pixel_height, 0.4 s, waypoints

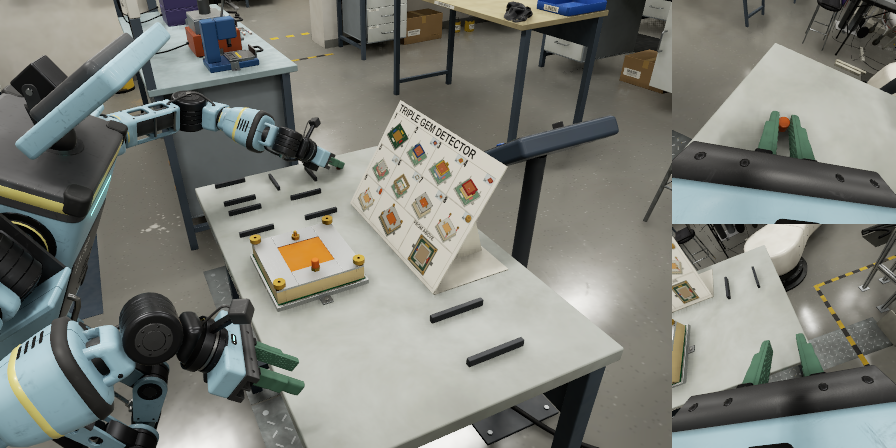R -93 581 516, 75 64 18, 24 0 -97, 34. L -32 730 1464, 64 59 49, 61 -1 -79, 15. Base. Camera 749, -3 54 84, 100 5 0

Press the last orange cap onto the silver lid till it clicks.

R290373168 L336159033501501501485 B500500500
